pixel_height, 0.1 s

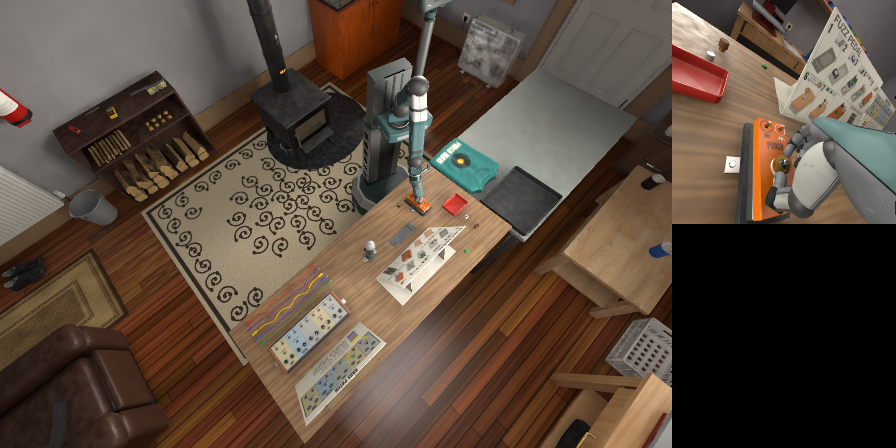R 348 1499 842, 0 100 -1, 11 -1 -99, 14, tips 16 28 106, 19 69 108, 6 44 69. Base. Camera 1551, -7 90 42, 100 7 0

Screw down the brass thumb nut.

R415198052500500500496t488503500i511496500m500500499 B500500500
